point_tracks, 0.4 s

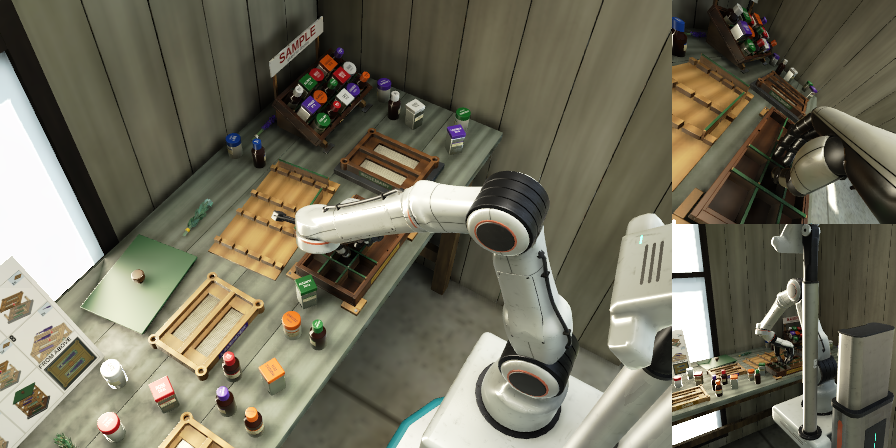R 32 50 1533, 6 57 82, 53 -72 46, 15, tips 21 49 177, 34 87 178, 9 84 178, -14 57 90, -31 56 82. Base. Camera 1288, -1 -62 -78
0: (346.6, 214.9, 1.434)
1: (344.9, 249.7, 1.525)
2: (352.5, 238.9, 1.541)
3: (0.021, 0.049, 0.177)
4: (0.034, 0.087, 0.178)
5: (0.009, 0.084, 0.178)
6: (-0.014, 0.057, 0.090)
7: (-0.031, 0.056, 0.082)
base: (0.000, 0.000, 0.000)

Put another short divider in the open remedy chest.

0: (344.6, 194.2, 1.391)
1: (343.3, 231.1, 1.482)
2: (349.6, 220.0, 1.498)
4: (0.034, 0.084, 0.178)
6: (-0.014, 0.057, 0.094)
7: (-0.030, 0.055, 0.084)
